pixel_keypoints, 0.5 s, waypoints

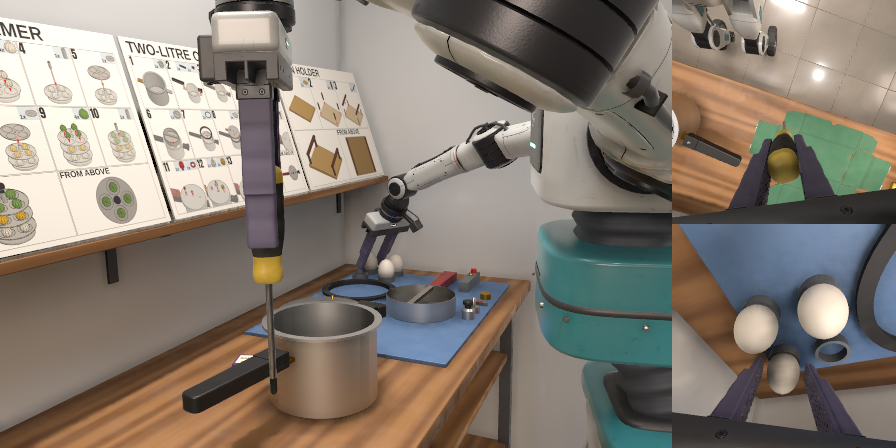R 95 105 1629, -28 77 57, -82 11 -56, 55. L -60 4 499, 3 99 16, 0 16 -99, 29. Base. Camera 412, -3 -99 -16

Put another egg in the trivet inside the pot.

R547505500543552498523558501 L422290500427508530430502473 B500500500
